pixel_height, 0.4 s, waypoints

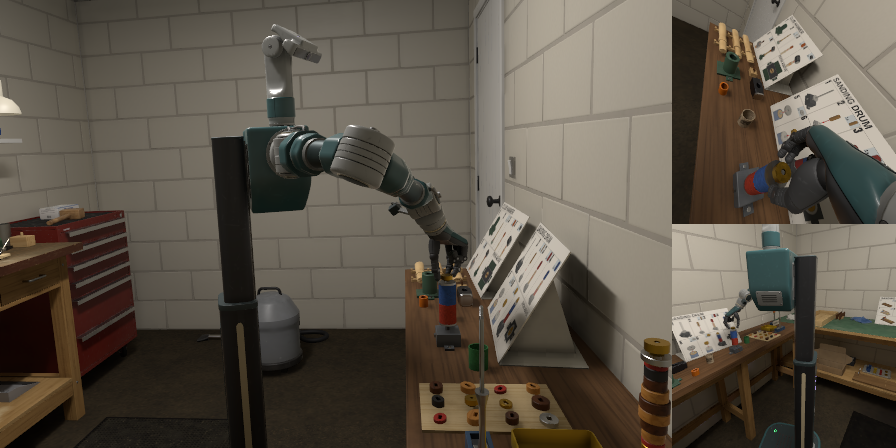R 259 332 1323, -1 100 1, 73 0 68, 39, tips 15 20 125, 23 74 125, 6 74 125, -10 40 66, -21 39 60. Base. Camera 515, -1 14 99, 100 5 0

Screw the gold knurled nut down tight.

R445272182500445498501t500499500i500500500m500500500r500500500l500500500 B500500500
